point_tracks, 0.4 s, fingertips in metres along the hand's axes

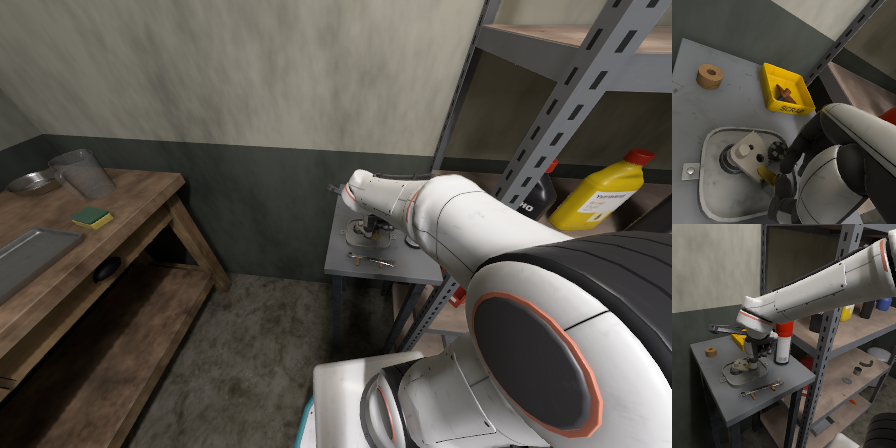R 134 29 768, -1 70 71, 66 -53 53, 0, tips 24 52 154, 26 80 157, 9 62 103, -14 57 92, -30 56 83. Base. Camera 616, 0 -71 -70
0: (379.3, 204.7, 0.682)
1: (372.4, 233.0, 0.762)
2: (375.8, 229.8, 0.773)
3 thumb: (0.024, 0.052, 0.154)
4 index: (0.026, 0.080, 0.157)
5 middle: (0.009, 0.062, 0.103)
6 ring: (-0.014, 0.057, 0.092)
7 little: (-0.030, 0.056, 0.083)
base: (0.000, 0.000, 0.000)

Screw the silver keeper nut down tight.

0: (379.3, 205.1, 0.683)
1: (371.4, 232.0, 0.767)
2: (377.1, 231.5, 0.769)
3 thumb: (0.025, 0.060, 0.151)
4 index: (0.027, 0.072, 0.153)
5 middle: (0.009, 0.061, 0.096)
6 ring: (-0.014, 0.057, 0.086)
7 little: (-0.029, 0.058, 0.077)
